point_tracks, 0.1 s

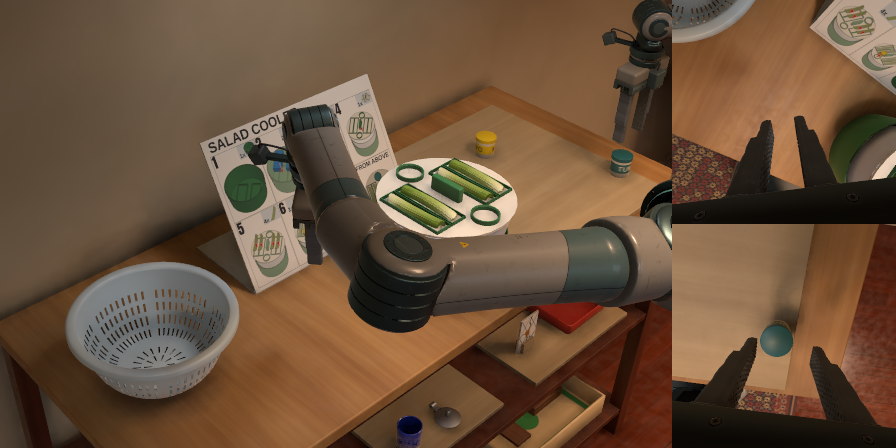R 639 -205 2088, -1 80 59, 73 -40 55, 63. L -32 41 1565, 2 67 74, 12 -74 67, 26. Base. Camera 1172, 2 -81 -59
0: (638.7, 80.3, 2.017)
1: (616.8, 135.9, 2.065)
2: (638.2, 122.9, 2.111)
10: (313.1, 197.2, 1.476)
11: (317.4, 237.6, 1.580)
12: (313.7, 258.5, 1.550)
base: (0.000, 0.000, 0.000)

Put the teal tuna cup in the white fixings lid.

0: (635.8, 90.3, 2.023)
1: (613.9, 145.6, 2.070)
2: (635.5, 132.8, 2.116)
10: (313.0, 197.2, 1.476)
11: (317.4, 237.5, 1.580)
12: (313.7, 258.5, 1.550)
